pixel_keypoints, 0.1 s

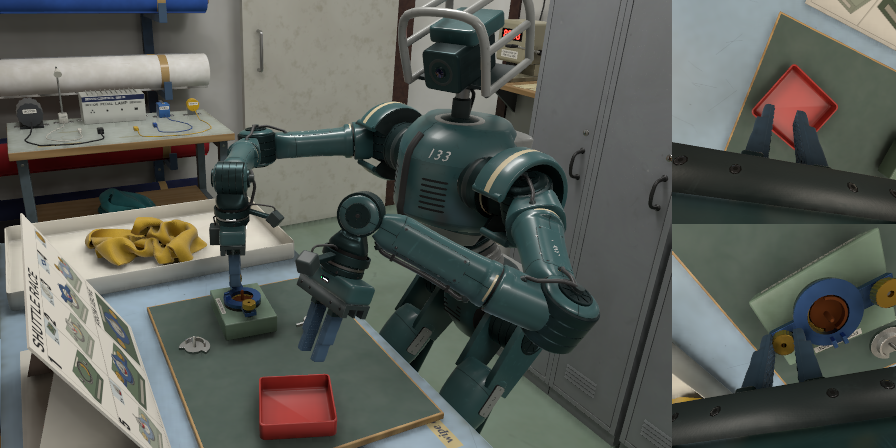R -202 106 1221, -2 92 39, 12 39 -91, 21. L -33 179 883, -33 93 16, -60 -34 73, 22. Base. Camera 659, 3 -92 -39

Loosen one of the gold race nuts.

R398495500396573494403582505 L504569500
